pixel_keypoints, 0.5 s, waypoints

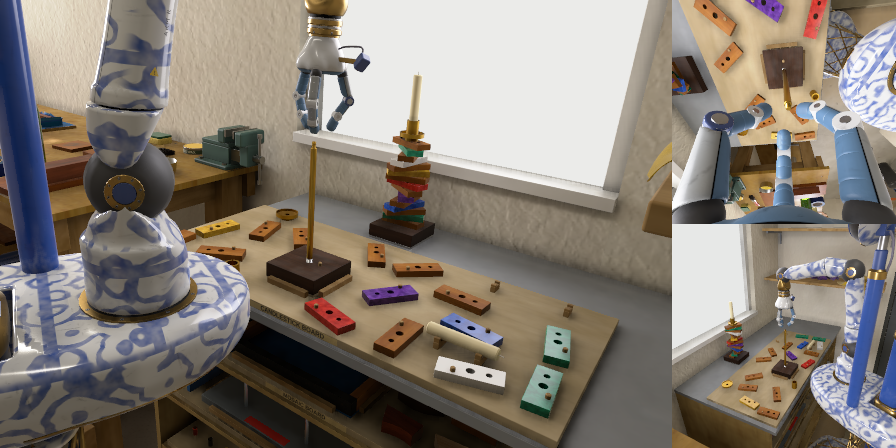R -33 -183 965, -8 93 35, -95 4 -32, 33, tips 0 -24 147, 22 12 147, -21 12 146. Base. Camera 499, 5 -93 -36

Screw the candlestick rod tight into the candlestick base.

R480245496490348497465349497t500500500i500500500m500500500 B500500500
